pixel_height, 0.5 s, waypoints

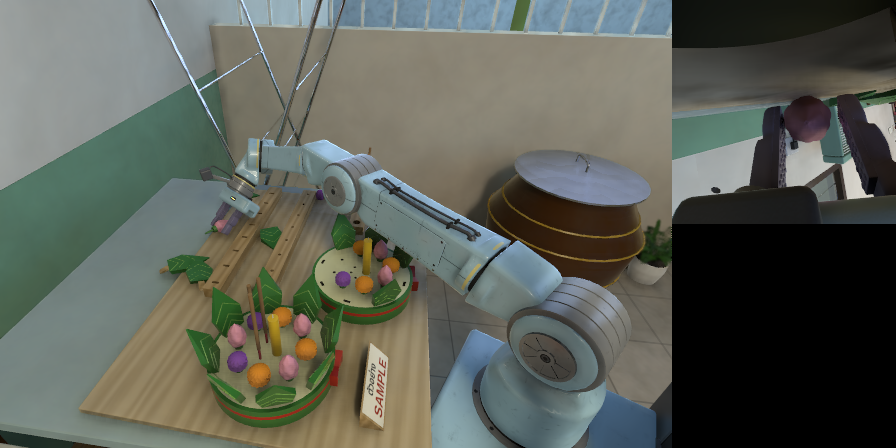R -283 519 765, -52 65 -55, 73 0 -68, 35. Base. Camera 547, 0 56 83, 100 -1 0

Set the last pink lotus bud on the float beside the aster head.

R216223026500500500500 B500500500
